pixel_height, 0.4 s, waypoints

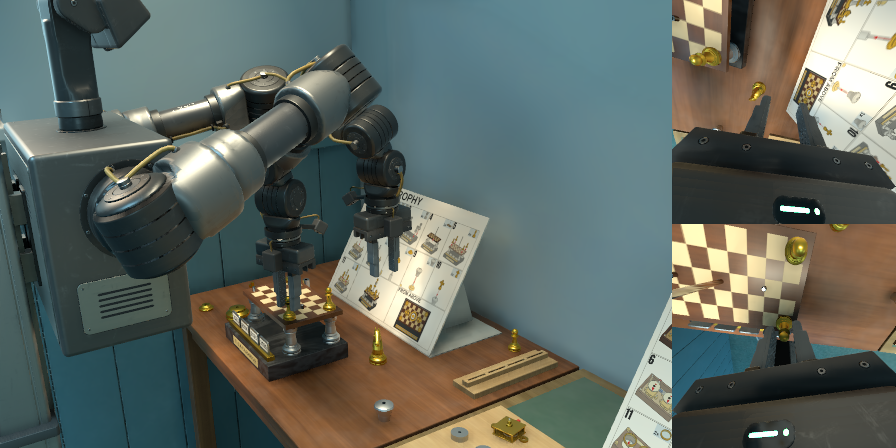R -115 532 1218, 0 100 0, 78 0 -63, 24. L 74 502 1301, 0 100 0, 83 -1 55, 37. Base. Camera 674, -1 30 95, 100 4 0

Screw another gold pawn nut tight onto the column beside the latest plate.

R288301143501399501500 L383267172 B500500500
